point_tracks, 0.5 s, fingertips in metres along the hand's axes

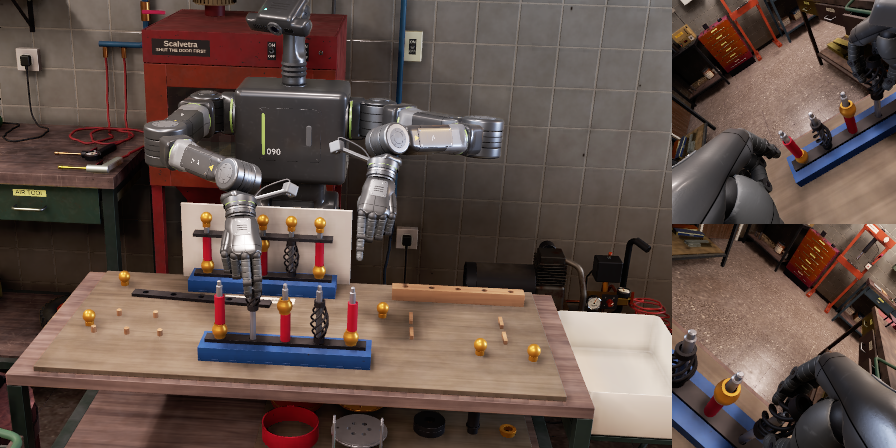R -161 123 1681, 3 95 31, 10 30 -95, 28, tips 15 22 124, 23 65 126, 6 65 126, -10 43 56, -22 42 51. L 52 42 1767, -16 92 36, 7 -35 93, 71, tips 15 13 123, 15 -104 124, 6 -43 75, -10 -40 66, -21 -39 59. Base. Camera 1755, 3 -94 -35
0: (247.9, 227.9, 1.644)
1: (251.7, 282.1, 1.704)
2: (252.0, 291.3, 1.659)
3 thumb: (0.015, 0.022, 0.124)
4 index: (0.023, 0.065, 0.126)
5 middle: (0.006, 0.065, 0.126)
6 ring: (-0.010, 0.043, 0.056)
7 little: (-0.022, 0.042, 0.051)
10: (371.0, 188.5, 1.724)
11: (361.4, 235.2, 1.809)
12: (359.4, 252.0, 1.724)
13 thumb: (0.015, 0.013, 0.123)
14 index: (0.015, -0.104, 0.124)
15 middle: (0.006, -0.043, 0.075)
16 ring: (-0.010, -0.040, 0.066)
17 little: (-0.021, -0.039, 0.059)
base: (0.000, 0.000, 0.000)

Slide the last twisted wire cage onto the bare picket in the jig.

0: (248.2, 256.9, 1.666)
1: (252.1, 310.9, 1.719)
2: (252.3, 317.6, 1.687)
3 thumb: (0.015, 0.035, 0.122)
4 index: (0.023, 0.060, 0.125)
5 middle: (0.006, 0.059, 0.124)
10: (370.9, 188.3, 1.723)
11: (361.4, 235.1, 1.809)
12: (359.4, 251.8, 1.724)
13 thumb: (0.015, 0.012, 0.124)
14 index: (0.015, -0.105, 0.124)
16 ring: (-0.010, -0.040, 0.065)
